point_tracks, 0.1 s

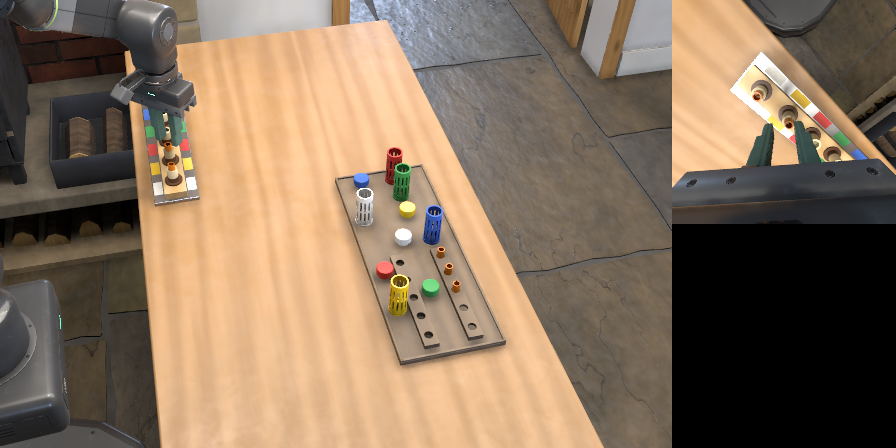R -300 -159 1505, 0 70 71, -89 -33 32, 25. Base. Camera 1040, 0 -71 -71
0: (158.0, 79.0, 1.419)
1: (178.1, 138.1, 1.497)
2: (157.4, 130.7, 1.512)
base: (0.000, 0.000, 0.000)

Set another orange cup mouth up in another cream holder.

0: (175.3, 76.1, 1.393)
1: (194.9, 136.3, 1.471)
2: (173.7, 128.8, 1.486)
